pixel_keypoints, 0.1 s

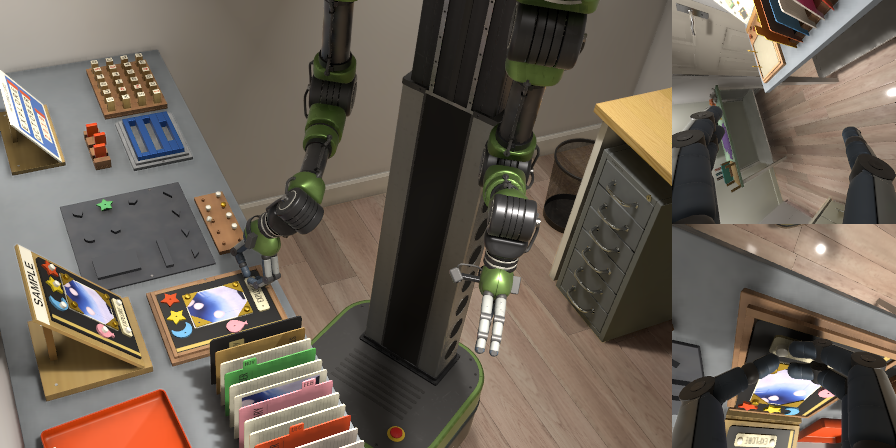R -189 124 1938, -28 83 48, 75 50 -43, 8, tips 0 -13 130, 12 13 131, -12 10 130. L 261 215 1559, -21 97 -11, 7 13 99, 126, tips 0 75 145, 12 -74 147, -12 -74 147. Base. Camera 1434, 8 -73 -68

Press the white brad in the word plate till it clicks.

R427515500408576501419588499t500499500i500501500m500503501 L658581500 B500500500
